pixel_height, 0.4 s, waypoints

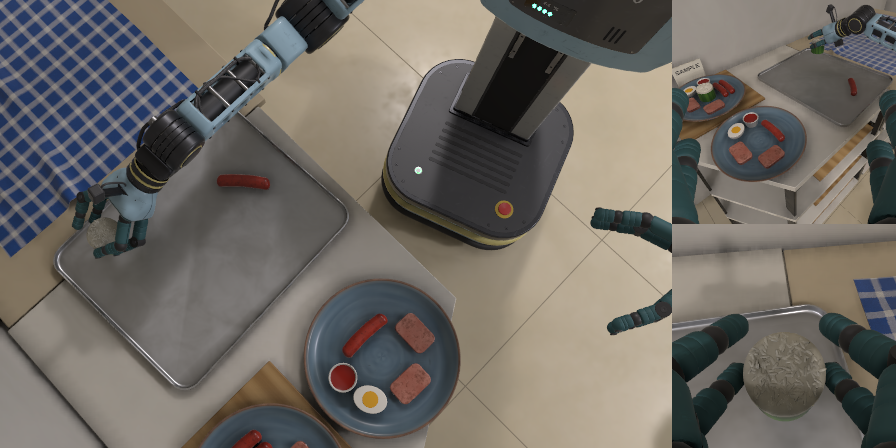R -377 1008 214, -65 55 -52, -62 0 78, 42, tips 19 -29 131, 19 29 131, -19 32 132, -19 -32 132. L 336 766 119, -97 25 -5, -4 5 100, 112, tips 19 66 131, 19 -66 131, -19 -66 131, -19 66 131. Base. Camera 1104, 0 97 22, 100 0 0

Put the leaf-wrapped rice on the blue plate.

R104237107500500500501t500500500i500500500m500491499r500509499 L611270338500500500500 B500500500
